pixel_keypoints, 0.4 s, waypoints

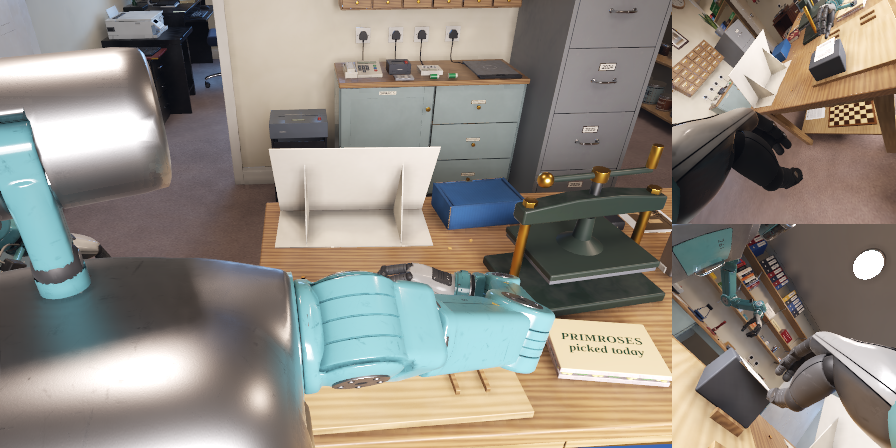R 93 139 987, -81 37 46, -57 -69 -44, 22, tips 15 28 125, 21 65 126, 4 66 126. L -434 116 884, 0 85 53, -65 40 -64, 33, tips 15 -23 125, 21 -70 125, 4 -71 125. Base. Camera 755, -1 -85 -53

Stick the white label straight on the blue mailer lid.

R604583514554619506544603507t500500500i500500500m500500500 L235512501242607503268587499t500500500i500500500m500499500 B500500500
